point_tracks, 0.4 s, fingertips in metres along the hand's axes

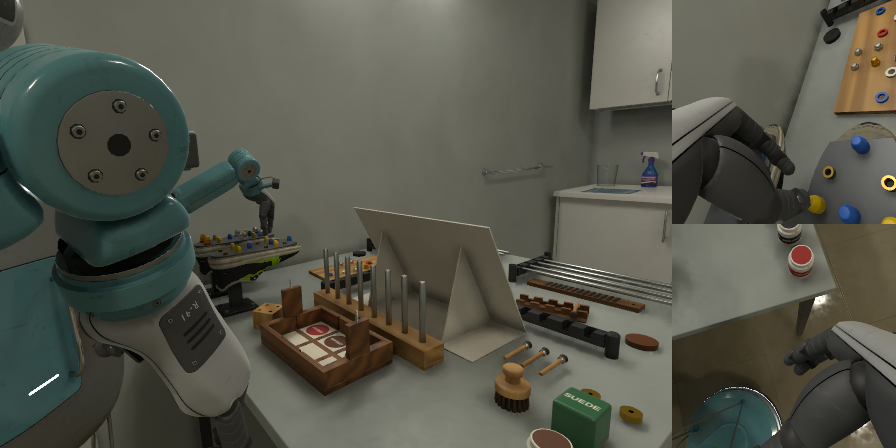R -135 134 300, -55 58 60, 74 67 4, 96, tips 15 -12 123, 21 106 124, 4 106 125. L -204 17 1136, 4 98 18, -14 19 -97, 8, tips 15 -30 124, 15 -63 125, 6 -44 74. Base. Camera 416, -4 -98 -18
0: (220.4, 330.5, 0.228)
1: (107.2, 344.9, 0.298)
2: (219.4, 440.4, 0.303)
3 thumb: (0.015, -0.012, 0.123)
4 index: (0.021, 0.106, 0.124)
5 middle: (0.004, 0.106, 0.125)
10: (263.5, 188.5, 1.114)
11: (265.0, 229.7, 1.122)
12: (268.0, 227.8, 1.149)
13 thumb: (0.015, -0.030, 0.124)
14 index: (0.015, -0.063, 0.125)
15 middle: (0.006, -0.044, 0.074)
base: (0.000, 0.000, 0.000)

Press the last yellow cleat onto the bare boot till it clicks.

0: (220.7, 330.7, 0.228)
1: (107.5, 345.1, 0.298)
2: (219.7, 440.6, 0.303)
10: (263.0, 194.3, 1.117)
11: (264.6, 235.3, 1.125)
12: (267.6, 233.3, 1.153)
14 index: (0.015, -0.064, 0.125)
15 middle: (0.006, -0.043, 0.074)
